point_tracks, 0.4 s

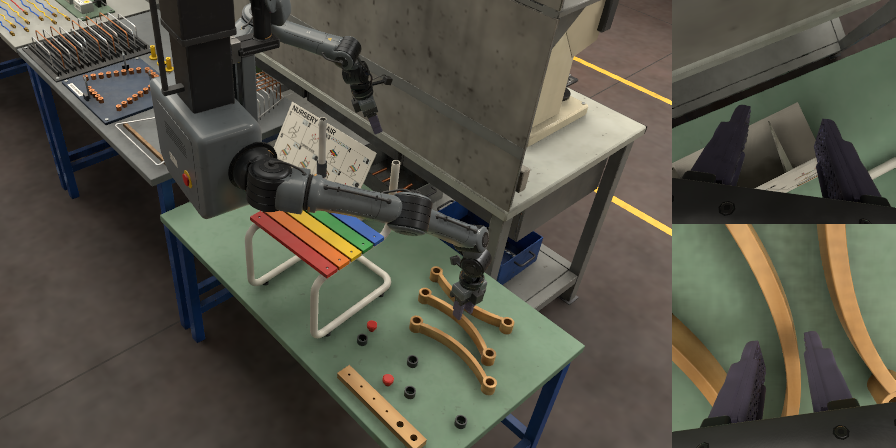R 373 256 2050, -5 74 68, 83 -35 44, 34. L 131 -329 2306, 34 68 65, 14 65 -75, 55. Base. Camera 1593, 3 -75 -66
0: (469.2, 282.4, 1.969)
1: (455.1, 313.9, 2.039)
2: (468.9, 306.4, 2.062)
10: (363.4, 94.3, 2.228)
11: (376.8, 129.6, 2.278)
12: (372.6, 117.4, 2.334)
base: (0.000, 0.000, 0.000)

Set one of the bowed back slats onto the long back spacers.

0: (469.6, 283.8, 1.976)
1: (456.3, 315.8, 2.043)
2: (470.0, 308.3, 2.067)
10: (363.4, 94.5, 2.228)
11: (376.8, 129.7, 2.278)
12: (372.6, 117.5, 2.334)
